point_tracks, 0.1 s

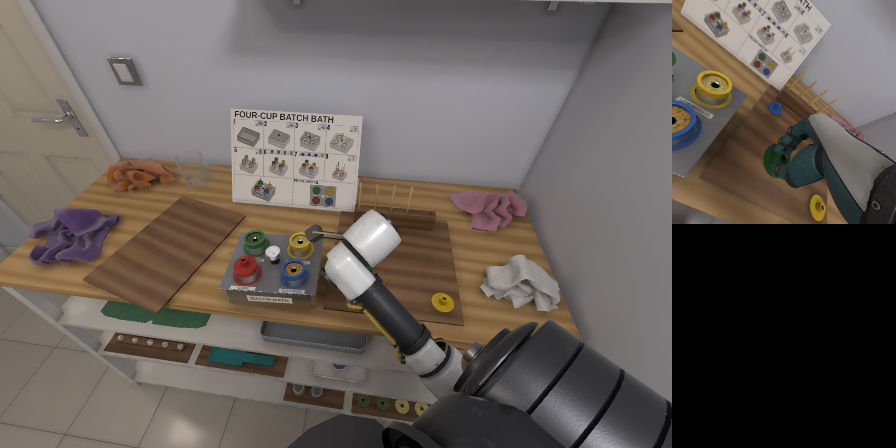R 60 84 710, 0 71 71, 14 -70 70, 11, tips 15 32 125, 23 57 125, 6 59 126, -9 40 59, -21 40 54. Base. Head -37 45. Camera 695, 0 -71 -70
0: (364.5, 222.8, 0.625)
1: (360.5, 265.2, 0.699)
2: (361.6, 254.6, 0.721)
3: (0.015, 0.032, 0.125)
4: (0.023, 0.057, 0.125)
5: (0.006, 0.059, 0.126)
6: (-0.009, 0.040, 0.059)
7: (-0.021, 0.040, 0.054)
base: (0.000, 0.000, 0.000)
head: (-0.648, 0.779)

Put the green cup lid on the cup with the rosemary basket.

0: (336.1, 212.4, 0.632)
1: (336.3, 253.9, 0.709)
2: (336.2, 247.2, 0.723)
3: (0.016, 0.044, 0.121)
4: (0.023, 0.053, 0.124)
5: (0.006, 0.053, 0.123)
6: (-0.010, 0.041, 0.058)
7: (-0.021, 0.040, 0.052)
